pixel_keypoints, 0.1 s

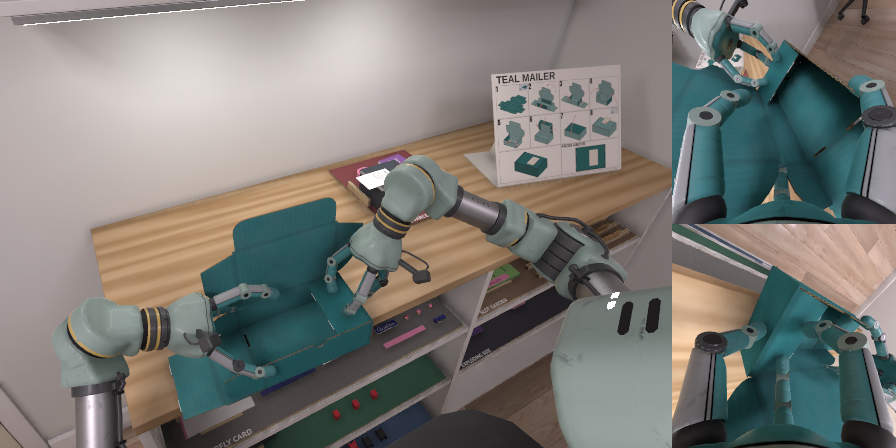R 20 131 772, -44 82 37, -77 -13 -62, 46, tips 0 -31 147, 27 16 147, -27 13 147. L -124 155 702, 81 5 59, 23 89 -39, 124, tips 0 82 144, 43 -25 150, -64 -44 145. Base. Camera 650, 3 -79 -62

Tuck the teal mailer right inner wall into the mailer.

R542529501523609498497608502t500501500i499500499m499500501 L348651501429700506417584497t500488506i510495502m507515506 B500500500
